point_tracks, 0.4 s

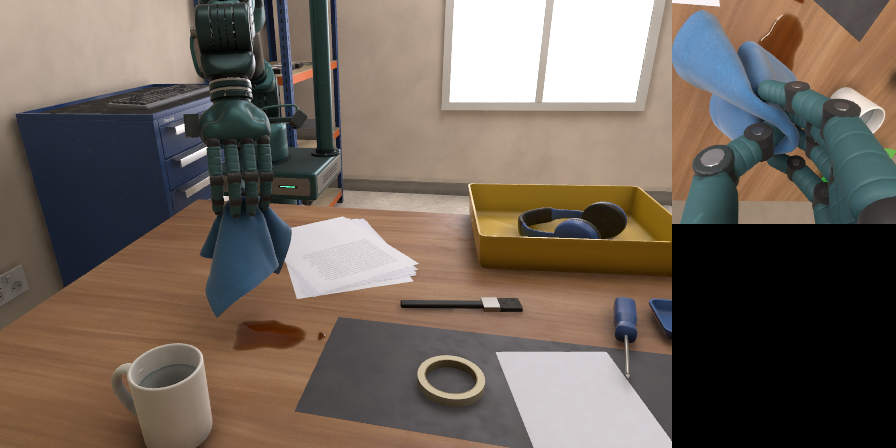R -137 -30 724, 9 99 6, 30 3 -95, 0, tips 0 -7 143, 35 -10 141, 12 8 148, -12 9 148, -35 -9 142. Camera 436, -4 -92 -38
0: (232.8, 119.4, 0.717)
1: (240.1, 202.3, 0.733)
2: (241.7, 202.1, 0.714)
3: (0.000, -0.007, 0.143)
4: (0.035, -0.010, 0.141)
5: (0.012, 0.008, 0.148)
6: (-0.012, 0.009, 0.148)
7: (-0.035, -0.009, 0.142)

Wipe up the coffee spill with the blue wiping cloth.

0: (247.9, 154.1, 0.669)
1: (256.5, 242.6, 0.676)
2: (256.2, 242.6, 0.656)
3: (0.000, 0.015, 0.129)
4: (0.035, -0.011, 0.141)
5: (0.012, -0.008, 0.141)
6: (-0.012, -0.007, 0.141)
7: (-0.035, -0.009, 0.141)
